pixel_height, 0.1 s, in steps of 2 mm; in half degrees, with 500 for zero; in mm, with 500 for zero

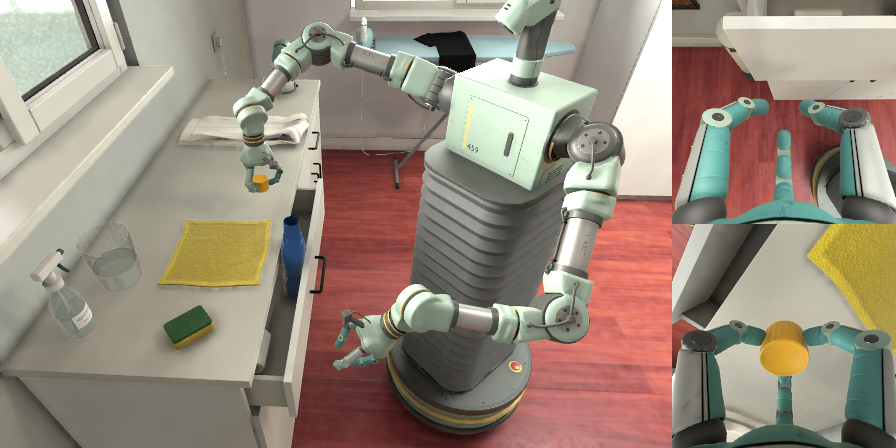R -247 770 1106, -1 100 0, -98 -1 -19, 43, tips 0 -30 133, 26 15 133, -25 15 133. L 2 882 577, -64 77 4, -32 -32 89, 42, tips 0 29 147, 25 -14 146, -25 -15 147. Camera 1724, -1 64 77, 100 2 0

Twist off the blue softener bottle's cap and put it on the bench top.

R261195456499518500485t500507497i485491492m511497496 L344355421500500500501t500500500i500500500m500500500
